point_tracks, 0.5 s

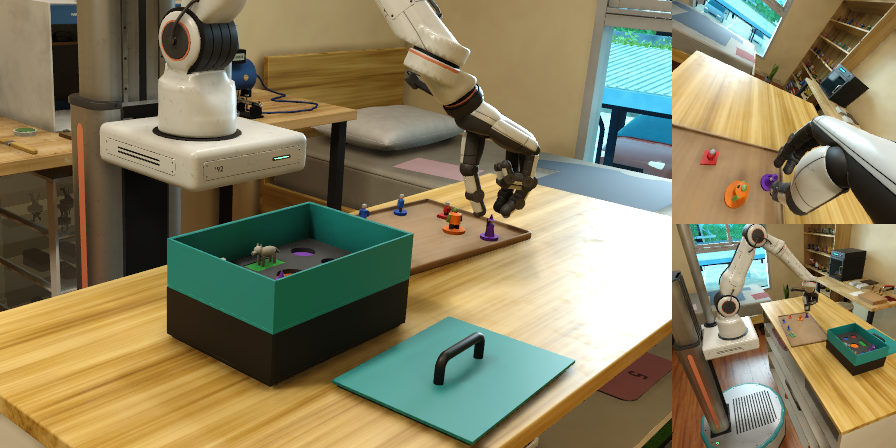R 268 -33 1450, -2 95 32, 94 -9 33, 23, tips 21 45 177, 34 89 178, 9 89 178, -14 57 94, -30 56 85. Base. Camera 1314, 6 -95 -31
0: (496.8, 135.4, 1.412)
1: (479.8, 204.8, 1.443)
2: (501.7, 202.9, 1.457)
3: (0.021, 0.045, 0.177)
4: (0.034, 0.089, 0.178)
5: (0.009, 0.089, 0.178)
6: (-0.014, 0.057, 0.094)
7: (-0.030, 0.056, 0.085)
base: (0.000, 0.000, 0.000)

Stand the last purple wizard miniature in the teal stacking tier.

0: (494.3, 150.3, 1.421)
1: (477.6, 219.2, 1.452)
2: (500.2, 216.9, 1.466)
3: (0.021, 0.044, 0.177)
6: (-0.014, 0.057, 0.093)
7: (-0.030, 0.056, 0.084)
